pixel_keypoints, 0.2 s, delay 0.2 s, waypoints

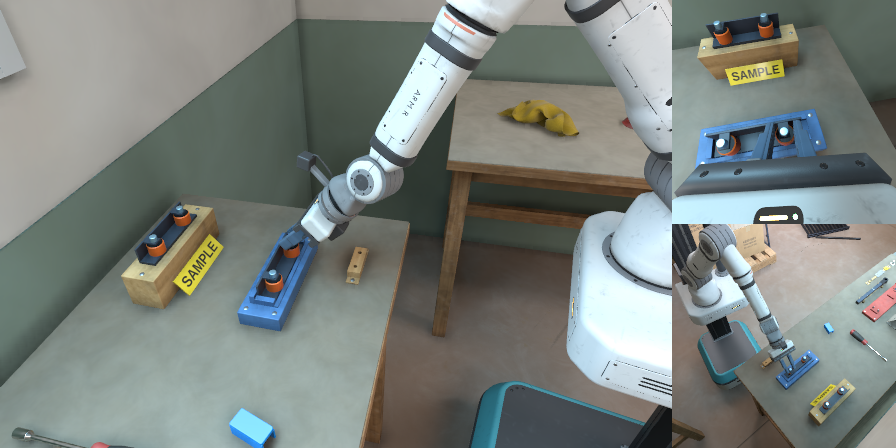R -83 24 835, -64 43 64, 36 -58 73, 26. Camera 599, -4 -79 -61

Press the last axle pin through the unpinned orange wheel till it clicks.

R500460483452520479465491492
